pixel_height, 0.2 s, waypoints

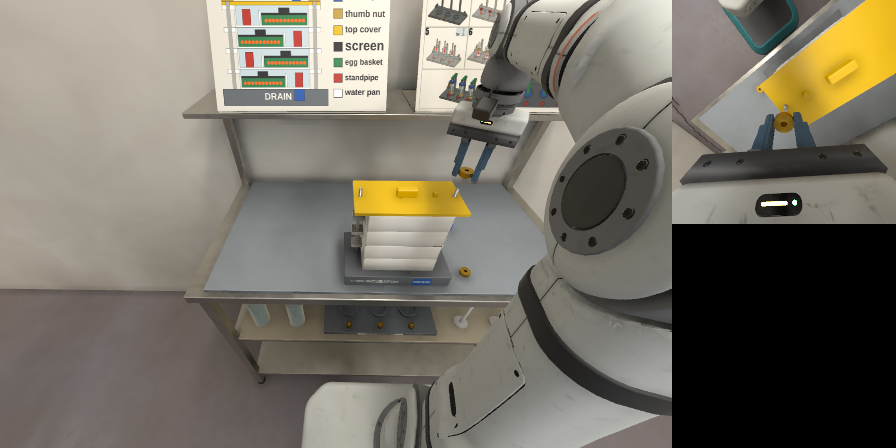R 263 263 437, 1 100 1, -85 0 53, 26. Base. Head 1 43. Camera 572, 0 68 73, 100 0 0

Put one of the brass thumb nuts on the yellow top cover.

R461177295500493501474 B500500500
